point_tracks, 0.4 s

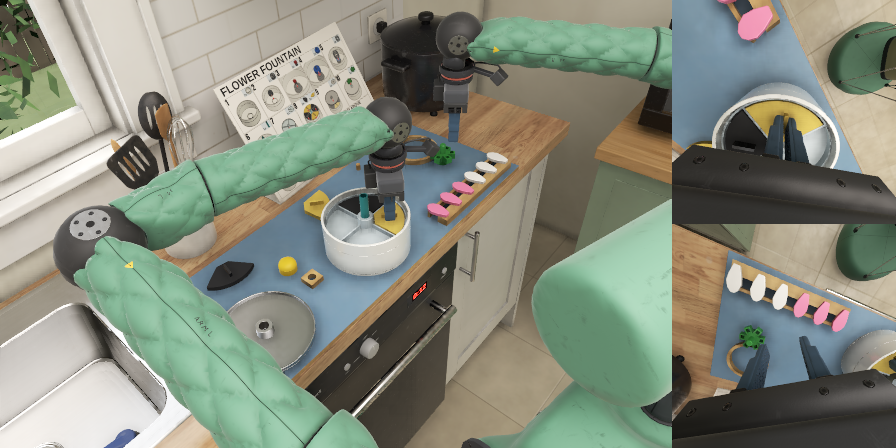R 255 -206 1153, 10 74 67, -16 67 -72, 43. L 108 -23 1063, 9 74 67, 3 67 -74, 5. Camera 799, -10 -74 -67
0: (455.5, 77.7, 1.073)
1: (452.5, 120.7, 1.176)
2: (452.4, 136.6, 1.130)
10: (387.0, 162.8, 0.983)
11: (389.3, 215.5, 1.054)
12: (388.0, 207.3, 1.072)

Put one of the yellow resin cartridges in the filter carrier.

0: (455.7, 77.5, 1.073)
1: (452.6, 122.9, 1.169)
2: (452.6, 133.9, 1.137)
10: (387.0, 163.3, 0.983)
11: (389.8, 219.1, 1.048)
12: (387.5, 204.7, 1.080)
